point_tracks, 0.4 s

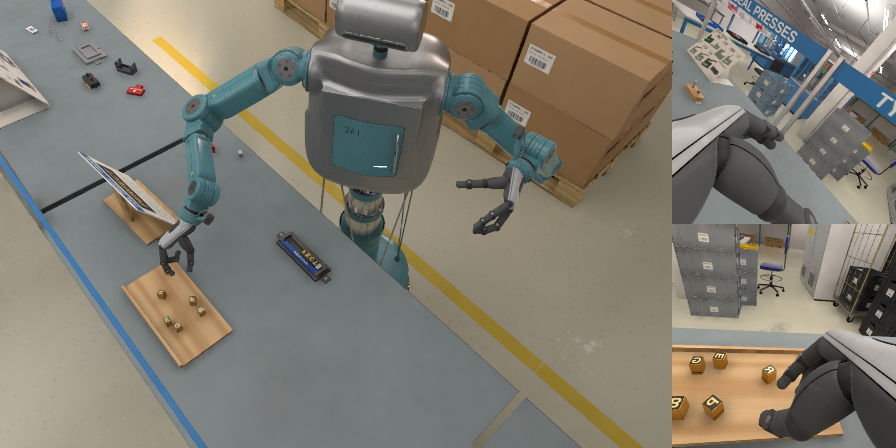R -420 122 1383, 13 93 35, -96 21 -20, 17, tips 15 24 125, 15 69 125, 7 43 74. L 298 -42 1140, -96 27 6, -19 -82 53, 96, tips 15 12 123, 21 -106 124, 4 -106 125. Base. Camera 1251, 3 -61 -79
0: (168.5, 227.2, 1.341)
1: (186.1, 266.9, 1.386)
2: (172.1, 270.0, 1.379)
3: (0.015, 0.024, 0.125)
4: (0.015, 0.069, 0.125)
5: (0.007, 0.043, 0.074)
10: (522.1, 189.6, 1.133)
11: (460.5, 183.7, 1.171)
12: (477.9, 225.8, 1.110)
13: (0.015, 0.012, 0.123)
14: (0.021, -0.106, 0.124)
15: (0.004, -0.106, 0.125)
base: (0.000, 0.000, 0.000)

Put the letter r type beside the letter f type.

0: (167.3, 228.2, 1.354)
1: (171.8, 272.5, 1.377)
2: (158.5, 270.6, 1.379)
5: (0.007, 0.044, 0.074)
10: (522.2, 189.7, 1.133)
11: (460.5, 183.8, 1.171)
12: (477.9, 225.9, 1.110)
